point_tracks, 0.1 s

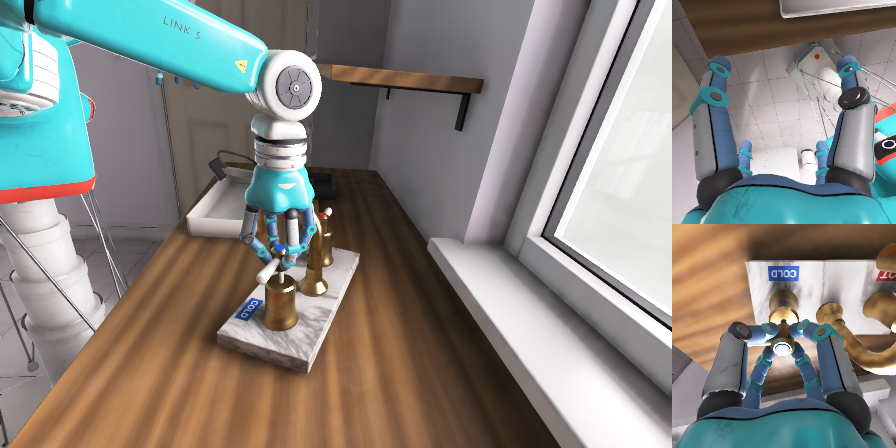R -76 41 444, -8 90 44, 88 -14 45, 20, tips 0 -17 123, 16 0 123, 0 16 123, -18 0 123. L -430 -408 933, -9 90 44, 67 38 -64, 126, tips 0 73 123, 73 0 123, 0 -73 123, -73 0 123. Base. Camera 379, 9 -89 -44
0: (279.7, 167.8, 0.391)
1: (265.1, 255.7, 0.435)
2: (293.1, 250.2, 0.453)
3: (0.000, -0.017, 0.123)
4: (0.016, 0.000, 0.123)
5: (0.000, 0.016, 0.123)
6: (-0.018, 0.000, 0.123)
10: (180.4, 33.2, 0.880)
11: (195.3, 83.8, 0.886)
12: (176.4, 78.8, 0.980)
13: (0.000, 0.073, 0.123)
14: (0.073, 0.000, 0.123)
15: (0.000, -0.073, 0.123)
16: (-0.073, 0.000, 0.123)
base: (0.000, 0.000, 0.000)

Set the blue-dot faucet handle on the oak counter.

0: (272.1, 164.2, 0.370)
1: (263.1, 256.0, 0.416)
2: (282.0, 252.3, 0.428)
3: (0.000, -0.009, 0.119)
4: (0.004, 0.000, 0.117)
5: (0.000, 0.003, 0.117)
6: (-0.006, 0.000, 0.117)
10: (180.3, 33.2, 0.880)
11: (195.3, 83.8, 0.886)
12: (176.4, 78.8, 0.980)
